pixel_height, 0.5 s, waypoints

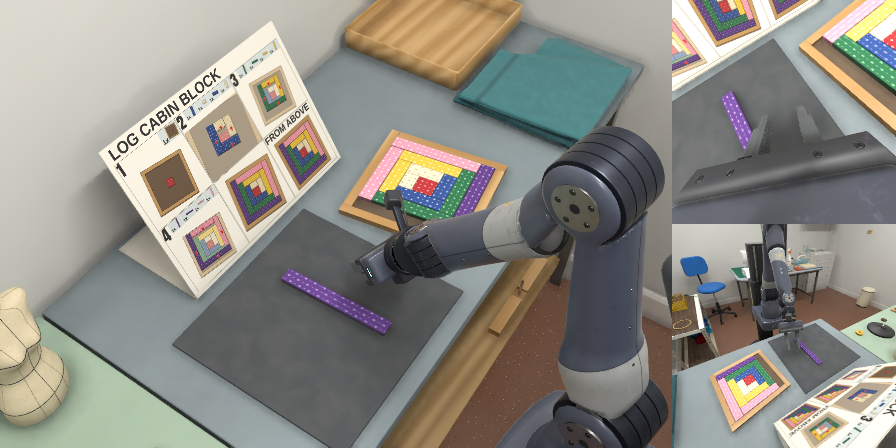R 36 1023 816, -40 75 52, 79 -2 62, 37. Base. Camera 1083, -1 75 66, 100 2 0

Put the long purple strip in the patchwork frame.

R333287048498464499500 B500500500
